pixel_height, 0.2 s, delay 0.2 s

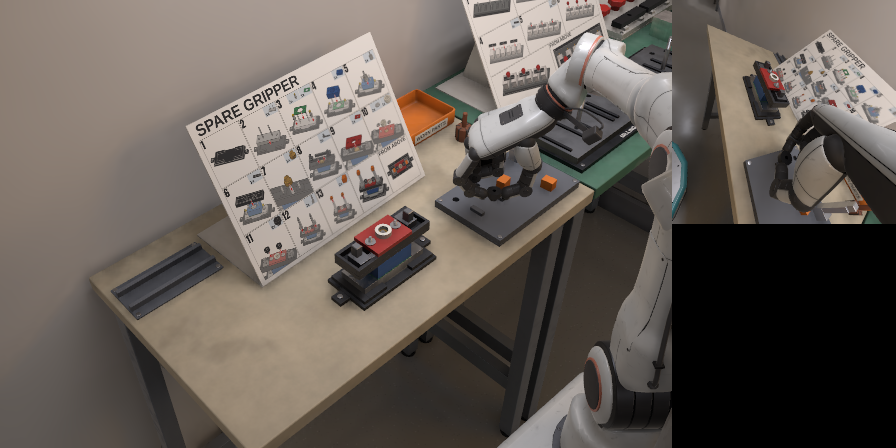R 244 873 1027, -1 100 1, -100 -1 6, 10, tips 25 44 154, 25 86 156, 9 64 89, -14 61 79, -31 59 72. Base. Camera 942, -3 67 74, 100 4 0

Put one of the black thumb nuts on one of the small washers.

R491195072500500500490t501506498i501494498m500500500r500500500l501500500 B500500500
